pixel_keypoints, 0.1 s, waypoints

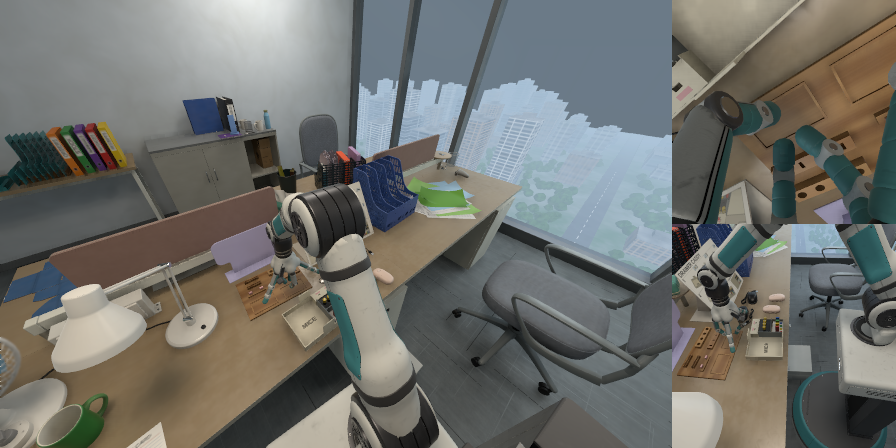R -181 225 869, 1 82 57, -61 -45 65, 19, tips 0 -18 146, 111 -36 130, 10 14 146, -10 14 146, -113 -36 129. Base. Camera 1550, 0 -80 -60

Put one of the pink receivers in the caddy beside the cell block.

R434547513443586508437575516t500500500i502499499m500500500r500500500l500500500 B500500500
